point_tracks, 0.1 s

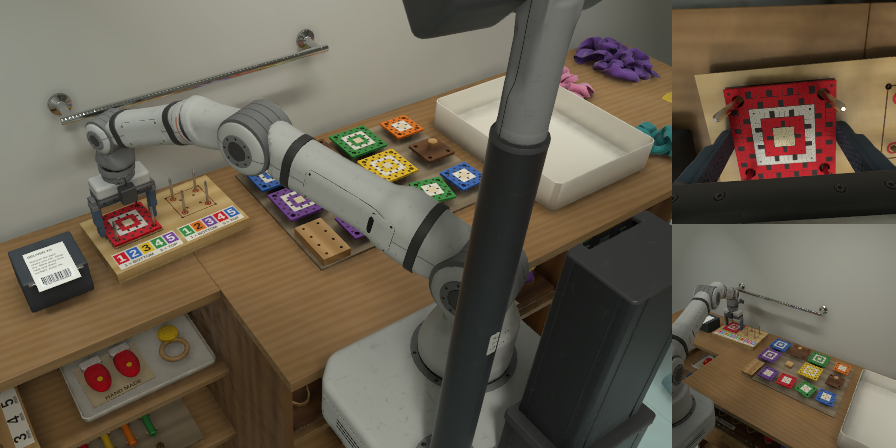R -435 -9 1471, -5 74 67, 80 -37 47, 103. Base. Camera 994, 2 -77 -64
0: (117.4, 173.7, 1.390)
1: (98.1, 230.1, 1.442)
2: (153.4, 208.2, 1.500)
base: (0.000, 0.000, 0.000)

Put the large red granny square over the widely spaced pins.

0: (117.7, 175.0, 1.392)
1: (100.6, 230.3, 1.446)
2: (151.4, 210.1, 1.500)
